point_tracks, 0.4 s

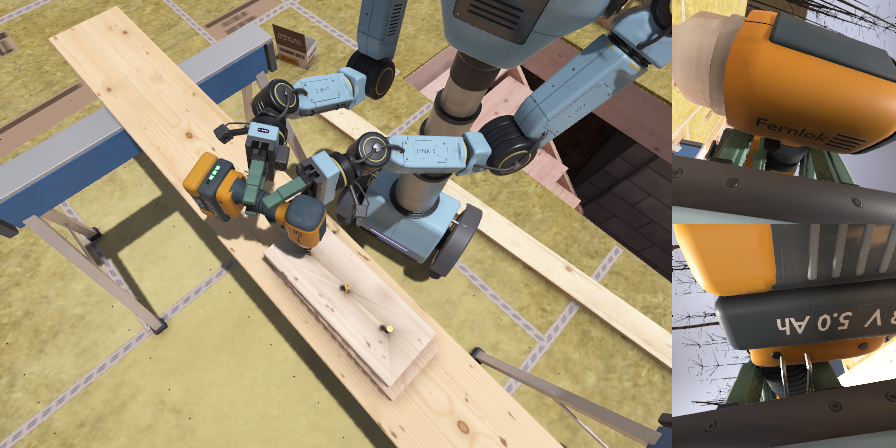R -142 -35 586, -13 92 -36, -16 34 93, 40. L -109 -24 595, -81 51 -30, 10 -37 -92, 54. Camera 1586, 2 -40 -92
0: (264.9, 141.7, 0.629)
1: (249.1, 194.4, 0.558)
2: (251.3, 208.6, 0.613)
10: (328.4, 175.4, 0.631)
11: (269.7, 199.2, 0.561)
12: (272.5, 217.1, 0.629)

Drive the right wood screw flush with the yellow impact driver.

0: (266.2, 144.4, 0.634)
1: (251.9, 202.4, 0.583)
2: (252.0, 206.9, 0.602)
10: (328.6, 182.1, 0.650)
11: (272.3, 209.2, 0.588)
12: (275.1, 222.4, 0.647)
